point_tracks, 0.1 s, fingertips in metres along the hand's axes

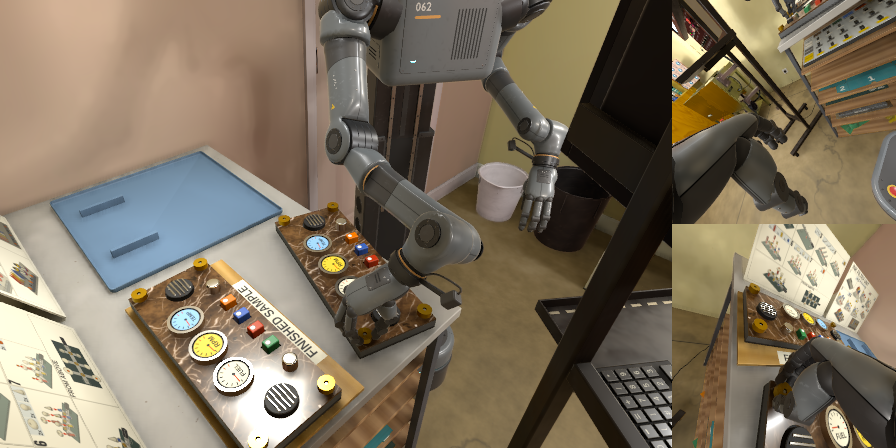R 51 190 757, -2 79 61, -99 6 -10, 16, tips 15 29 123, 25 59 124, 6 65 125, -14 43 56. L 514 -22 1195, -2 80 60, 27 -57 77, 80, tips 17 2 123, 28 -94 124, 6 -95 125, -17 -96 121. Base. Camera 1533, 1 -80 -60
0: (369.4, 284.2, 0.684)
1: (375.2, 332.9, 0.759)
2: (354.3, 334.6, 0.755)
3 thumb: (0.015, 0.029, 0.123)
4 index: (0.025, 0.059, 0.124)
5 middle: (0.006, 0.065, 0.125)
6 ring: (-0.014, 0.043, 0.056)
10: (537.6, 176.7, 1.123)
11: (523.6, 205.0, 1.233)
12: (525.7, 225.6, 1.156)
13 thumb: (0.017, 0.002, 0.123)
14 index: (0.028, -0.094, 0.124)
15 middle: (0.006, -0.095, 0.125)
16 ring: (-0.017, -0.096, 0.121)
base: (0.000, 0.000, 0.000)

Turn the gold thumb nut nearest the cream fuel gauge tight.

0: (369.0, 285.1, 0.685)
1: (371.1, 334.0, 0.759)
2: (358.7, 334.9, 0.757)
3 thumb: (0.026, 0.064, 0.108)
4 index: (0.024, 0.046, 0.118)
5 middle: (0.006, 0.045, 0.115)
6 ring: (-0.013, 0.043, 0.056)
10: (537.6, 176.7, 1.123)
11: (523.5, 205.0, 1.233)
12: (525.7, 225.6, 1.156)
13 thumb: (0.016, 0.001, 0.123)
16 ring: (-0.016, -0.095, 0.121)
